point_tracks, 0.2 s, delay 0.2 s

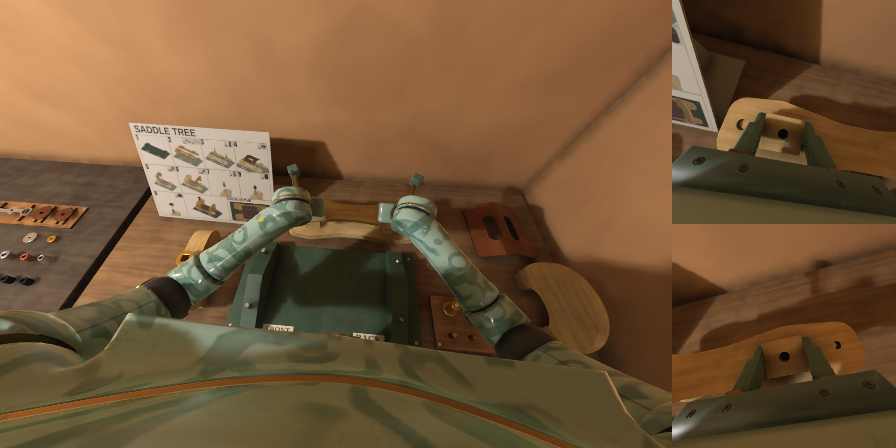R 169 -37 657, 6 -12 99, 100 8 -5, 50. L -80 -59 667, 5 -12 99, 100 8 -4, 50. Base. Camera 650, 0 -55 -84
0: (402.3, 213.5, 0.538)
1: (380.7, 209.5, 0.659)
2: (404.7, 211.2, 0.655)
10: (300.0, 205.0, 0.548)
11: (319.9, 204.1, 0.666)
12: (296.7, 202.4, 0.669)
base: (0.000, 0.000, 0.000)

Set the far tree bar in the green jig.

0: (390.0, 237.7, 0.460)
1: (369.4, 236.2, 0.582)
2: (392.5, 238.0, 0.578)
10: (270.9, 227.6, 0.471)
11: (297.0, 229.9, 0.590)
12: (274.7, 228.1, 0.592)
